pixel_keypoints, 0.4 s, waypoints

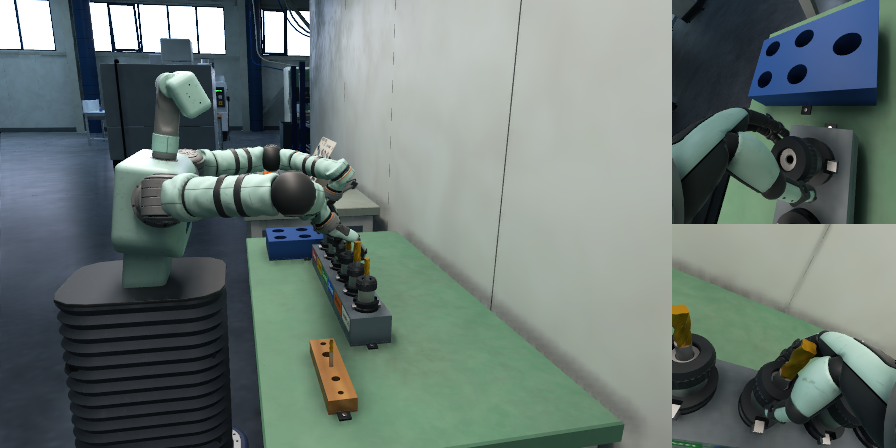R 35 91 1335, 3 83 56, 99 5 -12, 41, tips 5 13 104, 22 65 105, 6 67 105. L -24 16 1605, 22 96 14, 86 -13 -50, 62, tips 13 -2 105, 20 -76 106, 6 -77 105. Camera 576, 1 -97 -26

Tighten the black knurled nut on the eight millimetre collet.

R510494501504546501520548499t516534490i496482496m498480494 L484456483501501518483511480t500499500i500500500m500501500
